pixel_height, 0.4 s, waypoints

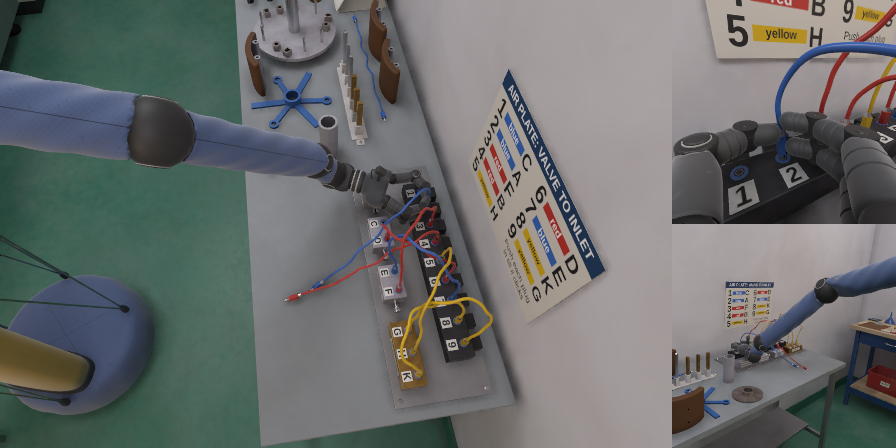R 228 960 575, 95 8 -29, -29 7 -95, 1, tips 0 -15 159, 15 5 161, -15 13 161. Base. Camera 1041, -1 88 47, 100 1 0

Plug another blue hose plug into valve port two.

R425203068500500503499t500519487i500485490m500484491 B500500500
